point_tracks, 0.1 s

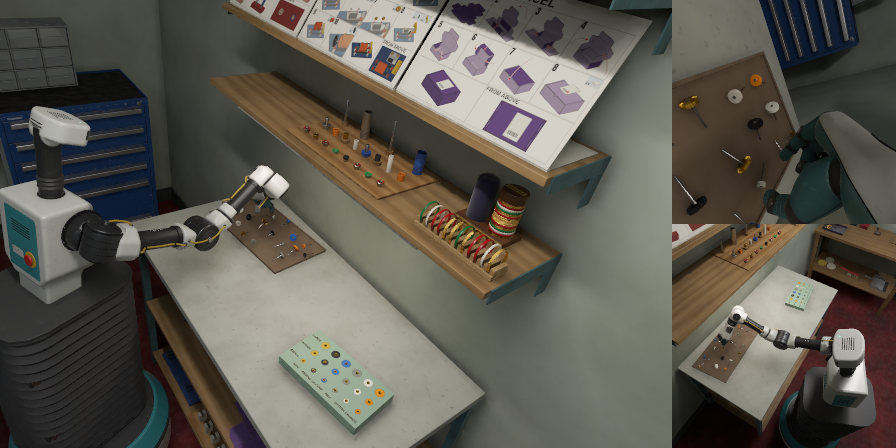R -275 -61 1943, 14 53 84, -82 -41 40, 22, tips 15 21 124, 15 73 126, 6 43 74, -10 40 66, -21 39 60. Base. Camera 1189, 13 -81 -57
0: (257.1, 189.8, 1.843)
1: (269.5, 209.7, 1.935)
2: (261.4, 205.4, 1.951)
3: (0.015, 0.021, 0.124)
4: (0.015, 0.073, 0.126)
5: (0.006, 0.043, 0.074)
6: (-0.010, 0.040, 0.066)
7: (-0.021, 0.039, 0.060)
base: (0.000, 0.000, 0.000)

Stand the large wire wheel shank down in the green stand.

0: (257.1, 189.8, 1.842)
1: (269.5, 209.7, 1.934)
2: (261.4, 205.4, 1.951)
4: (0.015, 0.073, 0.125)
5: (0.006, 0.044, 0.074)
base: (0.010, 0.000, 0.027)
